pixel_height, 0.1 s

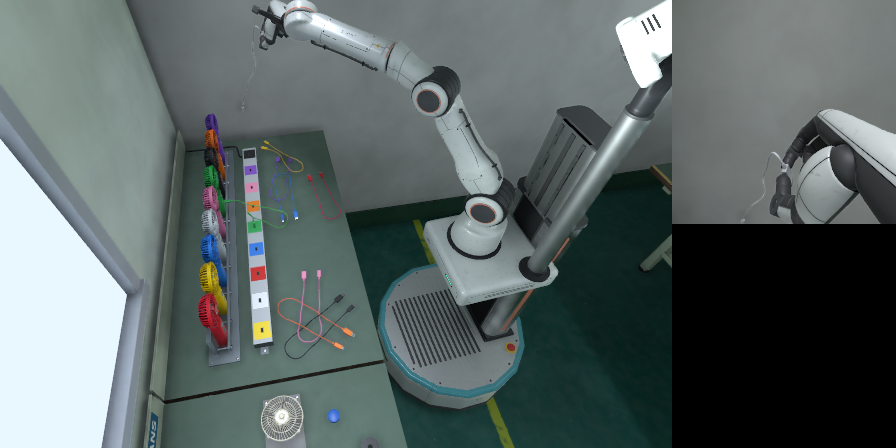R -248 629 1316, -55 78 30, 7 -32 94, 1, tips 24 51 153, 26 82 156, 9 64 89, -14 61 79, -31 60 72. Base. Camera 1137, -1 77 64, 100 1 0

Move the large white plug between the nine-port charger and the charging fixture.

R262037533500496500499t503514493i502487494m500500500r499500500l501500500 B500500500
